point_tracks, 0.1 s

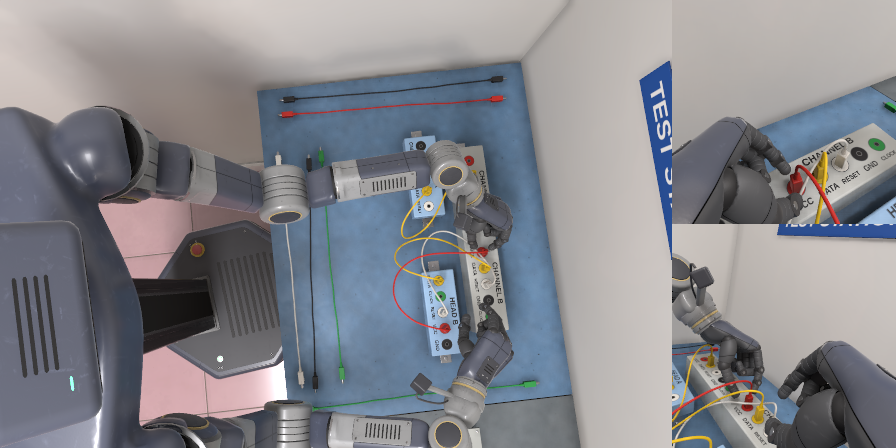R 262 170 998, 2 -53 85, 70 -60 -39, 11, tips 15 28 124, 15 66 125, 7 43 74, -10 40 66, -22 39 60. L 305 43 1099, -2 64 77, -100 -6 2, 11, tips 15 -29 124, 15 -66 125, 7 -44 72, -10 -41 63, -22 -39 57. Base. Camera 2012, 0 -11 -99
0: (488.3, 361.3, 0.897)
1: (467.5, 317.8, 1.004)
2: (480.9, 308.9, 0.992)
3: (0.015, 0.028, 0.124)
4: (0.015, 0.066, 0.125)
5: (0.007, 0.043, 0.074)
6: (-0.010, 0.040, 0.066)
7: (-0.022, 0.039, 0.060)
10: (497.2, 205.4, 1.007)
11: (474.9, 243.4, 1.099)
12: (489.7, 244.2, 1.099)
13: (0.015, -0.029, 0.124)
14: (0.015, -0.066, 0.125)
15: (0.007, -0.044, 0.072)
16: (-0.010, -0.041, 0.063)
17: (-0.022, -0.039, 0.057)
base: (0.000, 0.000, 0.000)

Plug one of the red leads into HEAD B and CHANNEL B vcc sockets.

0: (468.4, 361.7, 0.887)
1: (453.7, 323.8, 1.001)
2: (467.6, 315.1, 0.989)
3: (0.016, 0.028, 0.124)
4: (0.015, 0.065, 0.125)
5: (0.007, 0.044, 0.074)
7: (-0.021, 0.039, 0.059)
10: (495.5, 200.2, 0.974)
11: (471.7, 236.1, 1.072)
12: (488.5, 236.9, 1.072)
13: (0.015, -0.026, 0.124)
14: (0.015, -0.068, 0.125)
15: (0.006, -0.043, 0.073)
16: (-0.010, -0.041, 0.065)
17: (-0.021, -0.040, 0.058)
